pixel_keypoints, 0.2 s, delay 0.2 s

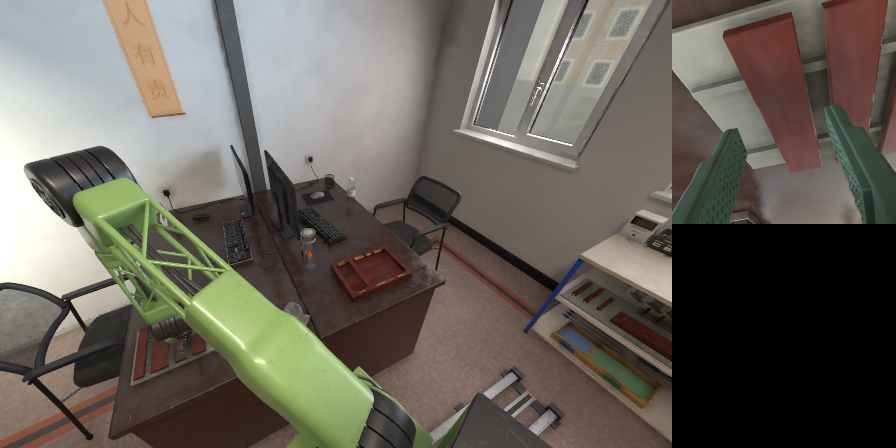R -543 420 958, -19 52 83, -88 27 -38, 57. Base. Camera 979, 0 -81 -58

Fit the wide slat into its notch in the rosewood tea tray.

R351640563370644556349656558 B500500500
